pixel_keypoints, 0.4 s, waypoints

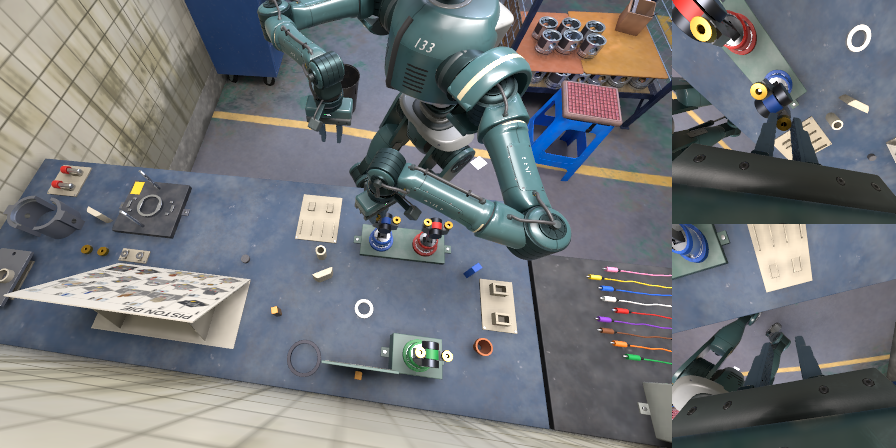R -12 -239 830, 4 42 91, -99 -11 9, 32. L 105 -21 769, 4 41 91, -85 50 -19, 20. Base. Camera 1697, -4 -41 -91

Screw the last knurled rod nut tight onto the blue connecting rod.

R492318500 L544451501533484510546490493 B500500500
